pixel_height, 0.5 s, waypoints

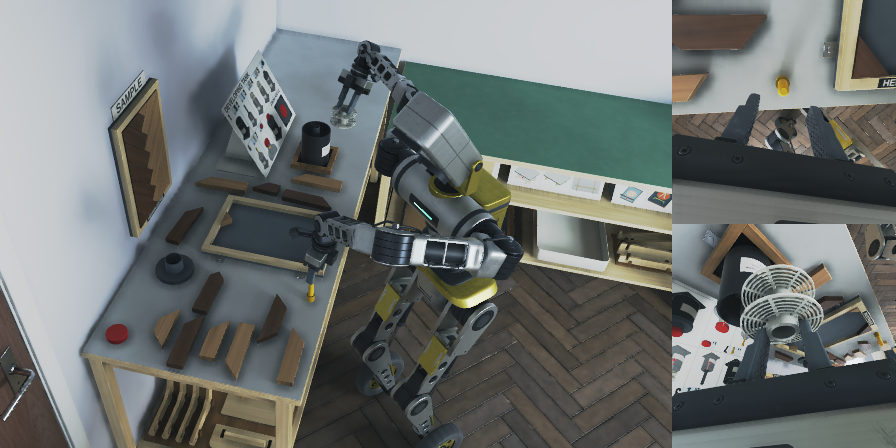R 111 1271 1943, -34 87 -37, 74 0 -68, 35. L 31 1383 1264, -12 99 6, 46 0 89, 54. Base. Camera 1506, 4 68 73, 100 -6 0

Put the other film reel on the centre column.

R317107226500500500492 L315272123
